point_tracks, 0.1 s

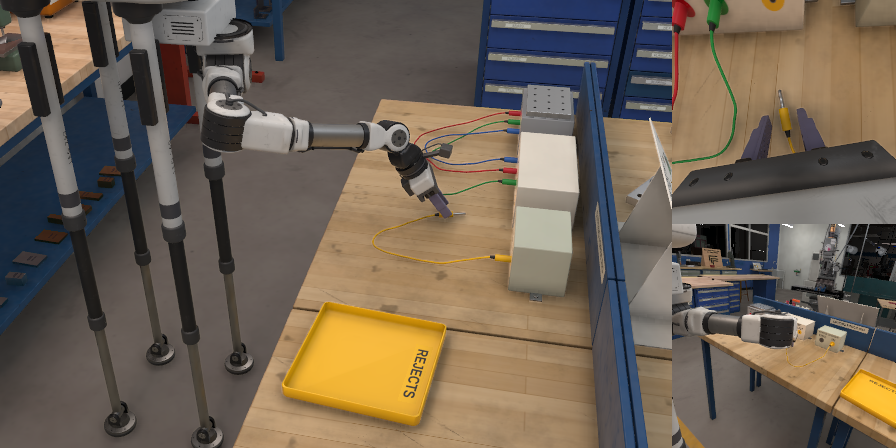R 246 -39 1766, 58 67 47, 4 55 -83, 36. Base. Camera 971, -1 -83 -55
0: (415.1, 169.0, 1.709)
1: (441.1, 199.3, 1.789)
2: (444.9, 212.5, 1.742)
base: (0.000, 0.000, 0.000)

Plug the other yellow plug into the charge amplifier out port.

0: (414.8, 173.3, 1.716)
1: (440.8, 203.3, 1.795)
2: (444.6, 216.6, 1.748)
